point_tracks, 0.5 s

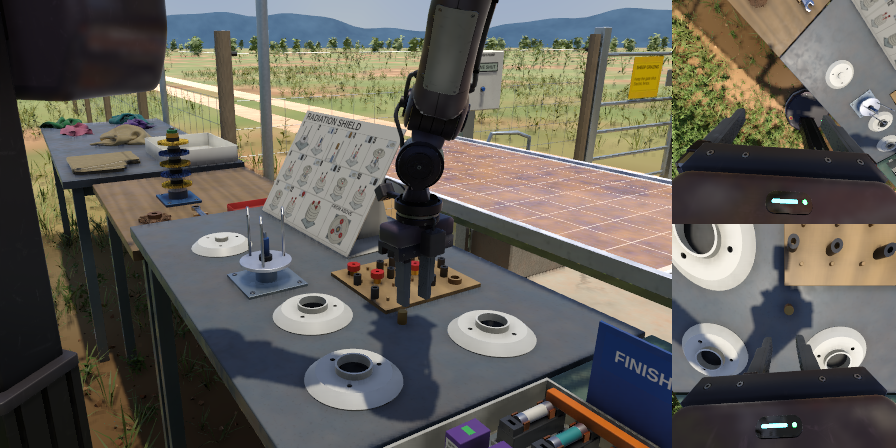R 121 108 842, 0 95 32, 82 -18 54, 34. L -526 -389 1158, 0 95 32, 94 10 -32, 110. Base. Camera 440, 0 -95 -32
0: (416.4, 219.3, 0.804)
1: (400.0, 297.3, 0.828)
2: (425.5, 288.5, 0.857)
10: (80.0, -20.5, 1.120)
11: (113.1, 40.7, 1.137)
12: (64.7, 41.0, 1.179)
base: (0.000, 0.000, 0.000)

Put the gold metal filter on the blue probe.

0: (404.4, 225.4, 0.847)
1: (389.2, 299.5, 0.870)
2: (413.9, 291.1, 0.899)
10: (80.4, -20.1, 1.122)
11: (113.5, 41.0, 1.139)
12: (65.2, 41.3, 1.180)
